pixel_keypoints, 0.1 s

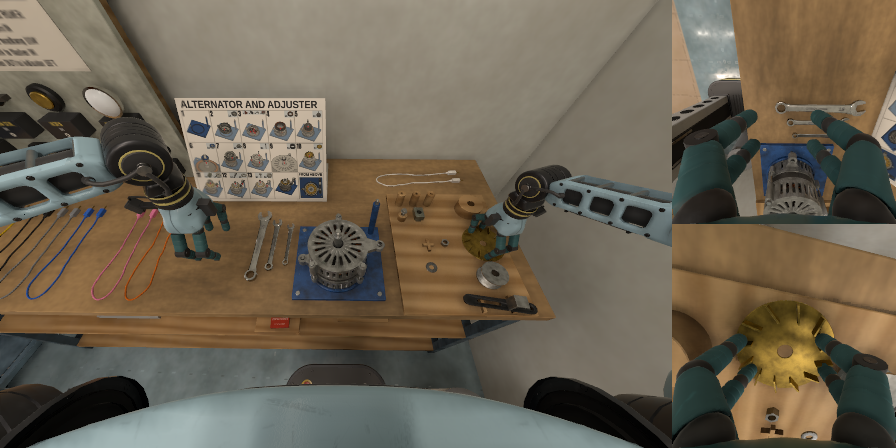R 421 45 656, 0 58 81, 19 80 -57, 70, tips 19 -46 131, 19 41 131, -19 47 131, -19 -40 131. L -258 33 484, 0 58 82, 1 -82 58, 55, tips 19 35 132, 19 -36 131, -19 -35 131, -19 35 131. Base. Head 0 54. Camera 577, 0 -58 -81

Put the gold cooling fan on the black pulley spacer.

R674481493638497504659547484t497503501i500525496m500498500r500472496 L344466500381502496371544504t500501500i500500500m500500500r500500500 B500500500 E500500
